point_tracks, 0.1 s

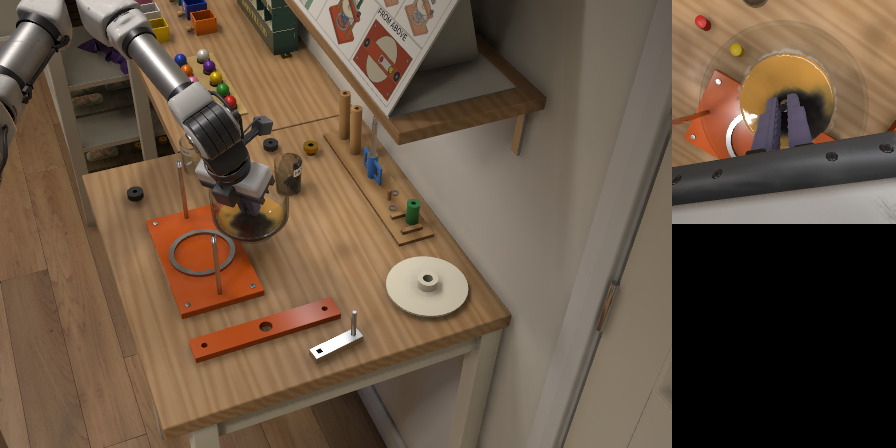R -144 -30 1415, 15 46 88, 91 29 -30, 9. Base. Camera 1028, 2 -74 -67
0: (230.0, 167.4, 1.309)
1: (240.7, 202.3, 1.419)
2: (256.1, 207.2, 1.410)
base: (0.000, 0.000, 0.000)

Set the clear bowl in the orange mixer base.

0: (218.6, 172.8, 1.303)
1: (227.8, 207.5, 1.411)
2: (239.1, 209.9, 1.408)
